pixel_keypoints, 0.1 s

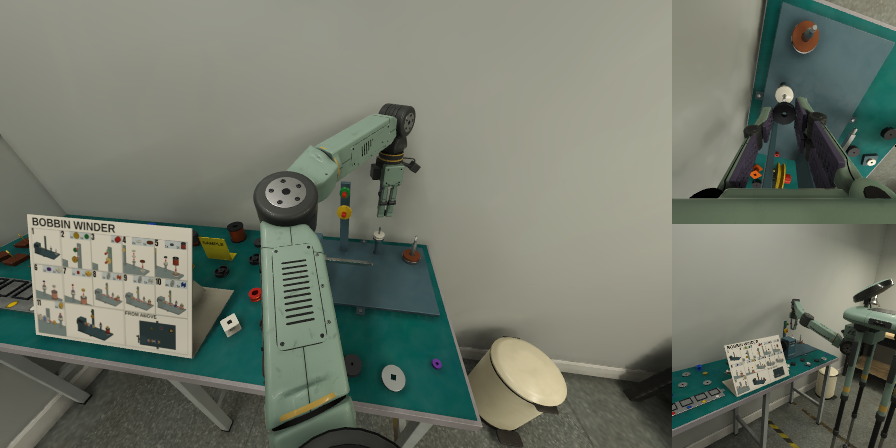R 143 -49 680, 0 81 59, 13 58 -80, 28. Base. Camera 554, 0 -81 -58

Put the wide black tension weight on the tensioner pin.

R551420504544471498547482510
